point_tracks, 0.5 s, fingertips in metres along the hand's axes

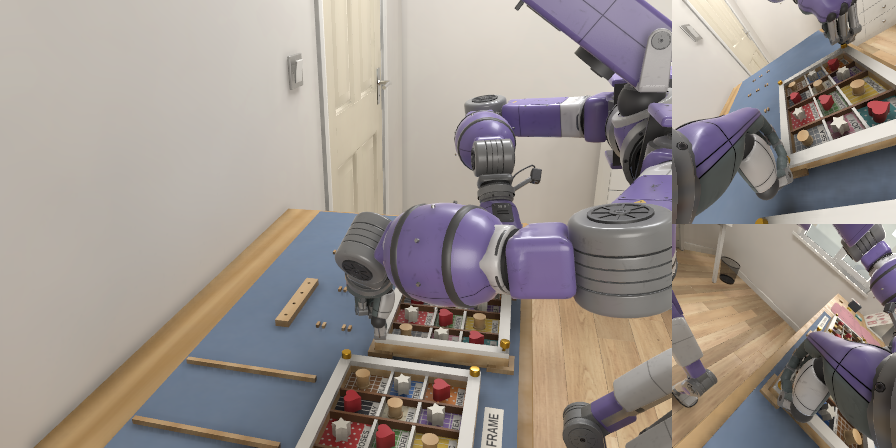R 308 97 1052, 4 93 36, -3 36 -93, 0, tips 15 41 105, 20 50 107, 6 45 62, -10 43 56. L 67 170 904, 4 93 38, -3 38 -93, 0, tips 18 -39 104, 20 -50 105, 6 -44 64, -10 -43 56. Base. Camera 531, -5 -93 -37
0: (511.1, 214.6, 1.009)
1: (505.3, 274.8, 1.062)
2: (508.0, 279.8, 1.043)
3 thumb: (0.015, 0.041, 0.105)
4 index: (0.020, 0.050, 0.107)
5 middle: (0.006, 0.045, 0.062)
6 ring: (-0.010, 0.043, 0.056)
10: (377.6, 263.1, 0.859)
11: (379.0, 336.8, 0.895)
12: (378.5, 329.6, 0.913)
13 thumb: (0.018, -0.039, 0.104)
14 index: (0.020, -0.050, 0.105)
15 middle: (0.006, -0.044, 0.064)
16 ring: (-0.010, -0.043, 0.056)
base: (0.000, 0.000, 0.000)

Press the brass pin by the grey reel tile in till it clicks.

0: (509.7, 215.3, 1.009)
1: (504.1, 275.4, 1.062)
2: (506.8, 280.5, 1.043)
3 thumb: (0.019, 0.048, 0.102)
4 index: (0.021, 0.044, 0.103)
10: (376.5, 261.8, 0.858)
11: (378.7, 335.9, 0.894)
12: (378.2, 328.8, 0.912)
13 thumb: (0.019, -0.054, 0.097)
14 index: (0.022, -0.037, 0.098)
15 middle: (0.006, -0.045, 0.063)
